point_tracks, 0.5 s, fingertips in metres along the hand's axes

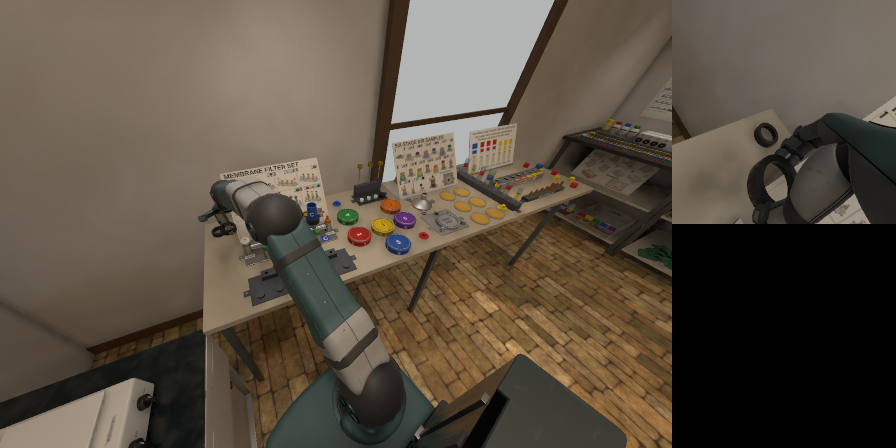R -422 11 868, 0 76 65, -65 -50 57, 53, tips 15 11 124, 24 79 125, 6 80 125. Base. Head -38 41. Camera 709, 0 -76 -65
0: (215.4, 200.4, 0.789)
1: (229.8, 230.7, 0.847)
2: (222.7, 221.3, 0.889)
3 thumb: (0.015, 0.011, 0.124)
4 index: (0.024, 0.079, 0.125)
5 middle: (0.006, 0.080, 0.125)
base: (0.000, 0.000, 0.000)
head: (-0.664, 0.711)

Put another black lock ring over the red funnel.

0: (233.2, 180.3, 0.747)
1: (245.4, 213.0, 0.808)
2: (240.3, 205.2, 0.844)
3 thumb: (0.016, 0.022, 0.124)
4 index: (0.023, 0.074, 0.125)
5 middle: (0.006, 0.074, 0.125)
